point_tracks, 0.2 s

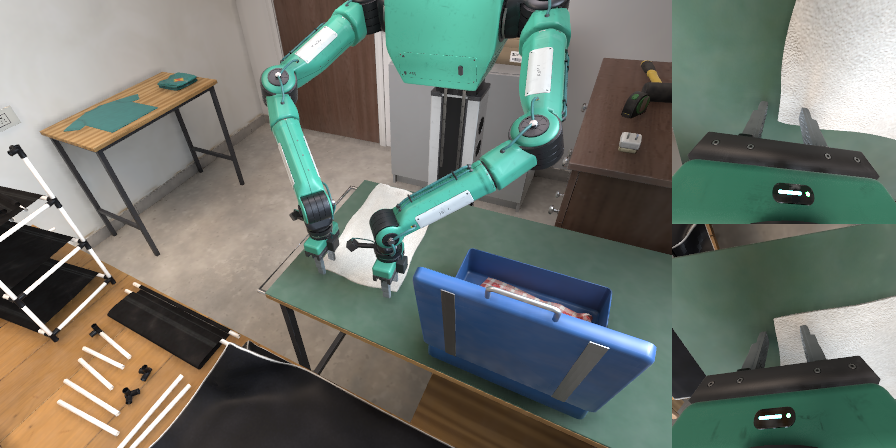R -26 113 1171, 12 74 66, 48 -63 61, 47. L 145 163 1084, 13 74 66, 42 -65 64, 47. Base. Camera 1610, -11 -75 -65
0: (319.8, 231.9, 1.091)
1: (320.0, 270.2, 1.150)
2: (331.5, 254.3, 1.191)
10: (387.4, 253.3, 1.004)
11: (393.6, 275.0, 1.105)
12: (385.2, 293.8, 1.062)
base: (0.000, 0.000, 0.000)

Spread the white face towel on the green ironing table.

0: (319.9, 232.5, 1.093)
1: (320.2, 270.7, 1.152)
2: (331.6, 254.8, 1.193)
10: (387.4, 254.2, 1.006)
11: (393.6, 275.8, 1.107)
12: (385.3, 294.5, 1.064)
base: (0.000, 0.000, 0.001)
